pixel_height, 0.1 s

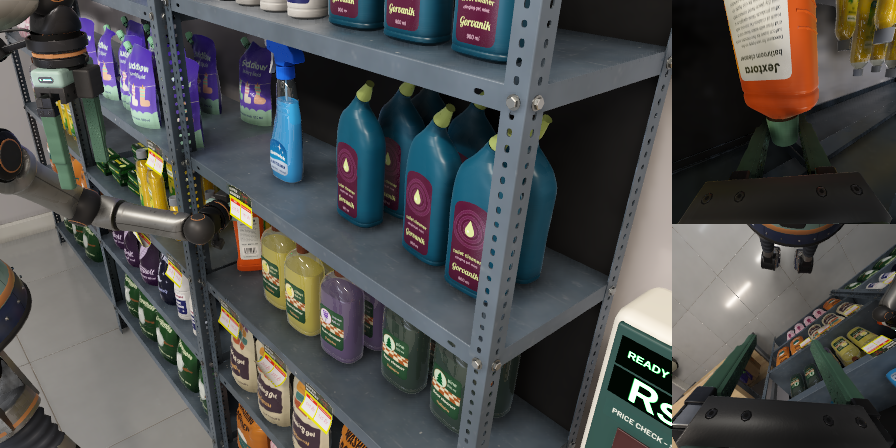R -340 316 749, 0 100 0, 13 0 99, 80. L -220 640 1368, 37 -1 93, -93 -1 37, 35. Camera 863, 0 48 88, 100 1 0

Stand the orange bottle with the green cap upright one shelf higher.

R084165547 L249183234500500500495
